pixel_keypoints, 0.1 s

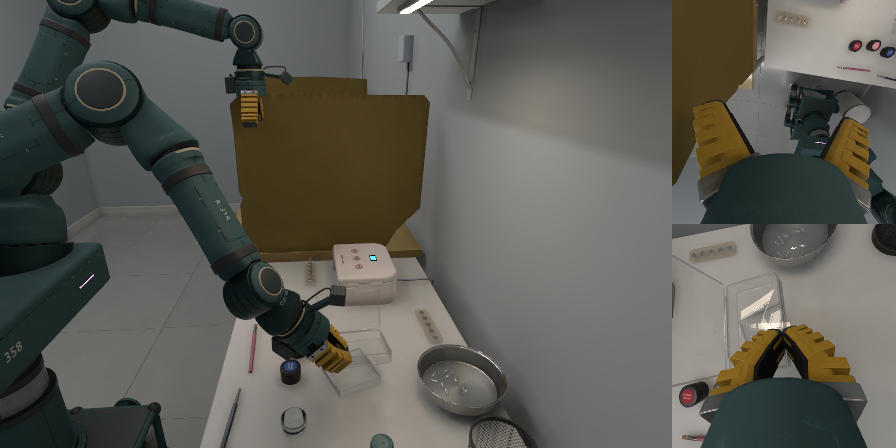R 6 221 650, 65 63 43, 19 42 -89, 0. L -198 -242 929, 0 93 37, 7 37 -93, 87. Camera 534, 0 -93 -37

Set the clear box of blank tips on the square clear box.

R452639500499690500502702499 L413269500415353496420345503
